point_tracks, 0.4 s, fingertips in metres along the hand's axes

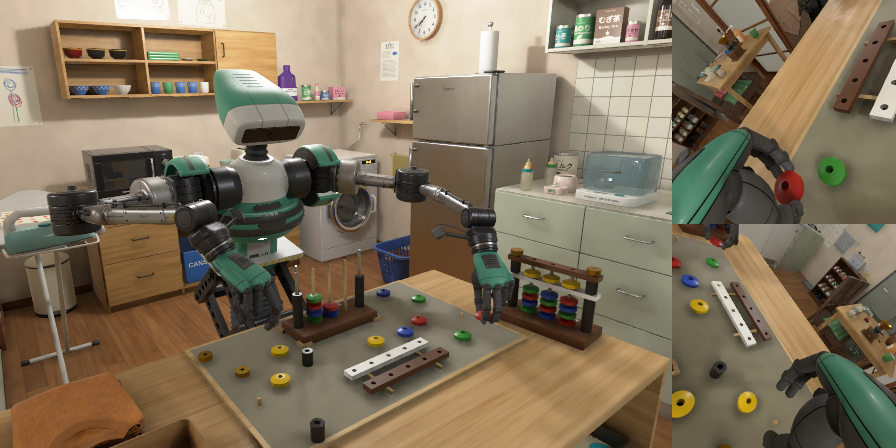R -149 178 892, 2 96 27, 91 9 -40, 46, tips 15 16 124, 23 77 125, 7 77 126, -10 41 66, -21 39 59. L 334 202 1071, 1 96 27, -10 -27 96, 31, tips 15 -23 124, 24 -68 126, 6 -69 125, -10 -40 61, -21 -40 55. Base. Camera 557, -2 -96 -27
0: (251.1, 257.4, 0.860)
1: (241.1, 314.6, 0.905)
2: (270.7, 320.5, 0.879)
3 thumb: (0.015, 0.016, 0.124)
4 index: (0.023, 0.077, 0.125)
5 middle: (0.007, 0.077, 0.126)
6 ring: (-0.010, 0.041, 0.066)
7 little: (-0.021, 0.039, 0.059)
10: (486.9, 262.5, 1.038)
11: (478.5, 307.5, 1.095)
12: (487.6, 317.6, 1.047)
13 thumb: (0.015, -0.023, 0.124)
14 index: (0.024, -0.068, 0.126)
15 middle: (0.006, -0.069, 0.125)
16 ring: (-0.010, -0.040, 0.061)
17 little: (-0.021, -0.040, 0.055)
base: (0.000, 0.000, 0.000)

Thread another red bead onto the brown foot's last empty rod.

0: (251.1, 257.3, 0.860)
1: (241.1, 314.5, 0.906)
2: (270.8, 320.4, 0.880)
3 thumb: (0.014, 0.016, 0.124)
7 little: (-0.022, 0.039, 0.060)
10: (446.5, 233.7, 1.048)
11: (441.2, 280.9, 1.098)
12: (446.1, 287.2, 1.063)
13 thumb: (0.016, -0.036, 0.122)
14 index: (0.023, -0.061, 0.124)
15 middle: (0.006, -0.061, 0.123)
16 ring: (-0.010, -0.040, 0.058)
17 little: (-0.021, -0.040, 0.053)
